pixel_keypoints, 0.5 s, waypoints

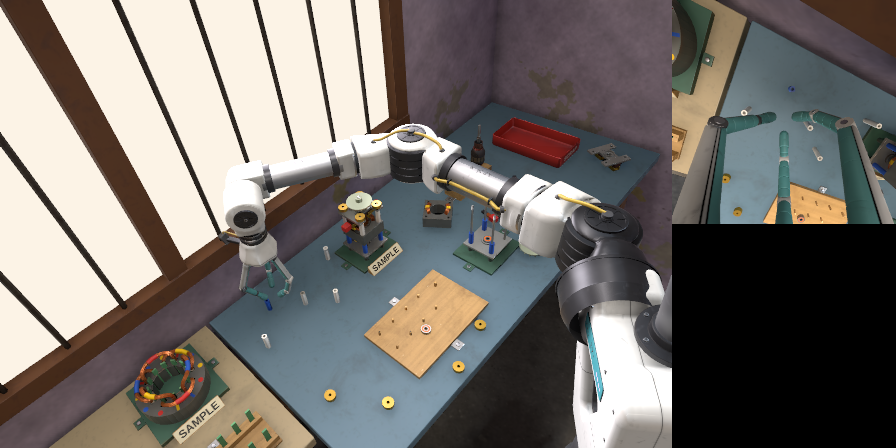R -154 162 1169, 9 67 73, 77 -51 37, 28, tips 0 -20 199, 18 10 200, -17 10 200. Base. Camera 1004, -15 -72 -68

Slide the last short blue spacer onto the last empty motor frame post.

R422569566422619562438598566t500499501i500500500m500499499 B500500500
